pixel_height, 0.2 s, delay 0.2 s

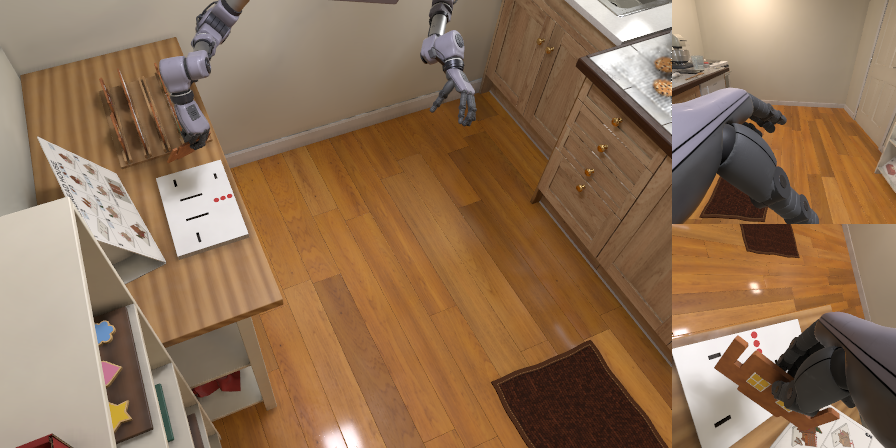R -441 1214 1182, -39 92 -5, 76 30 -57, 2, tips 15 41 122, 21 58 125, 5 57 124, -12 43 55, -28 40 51. L 329 1181 1256, -36 72 -59, -65 25 72, 96, tips 15 12 123, 26 -105 124, 5 -106 125, -16 -106 122, -40 -102 103. Base. Camera 1425, -1 81 58, 100 1 0

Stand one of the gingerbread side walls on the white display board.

R185143223491520476498t502516493i499491497m500492496r500500500l500500500 L447114244 B500500500
